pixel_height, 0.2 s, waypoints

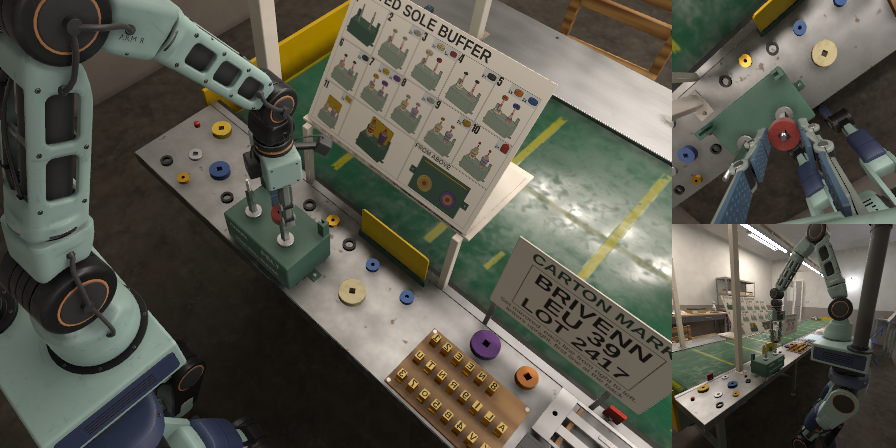R -100 860 626, 0 100 1, 39 1 -92, 40. Base. Camera 1060, 0 82 57, 100 0 0

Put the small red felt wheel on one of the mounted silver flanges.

R282214181500500500489 B500500500
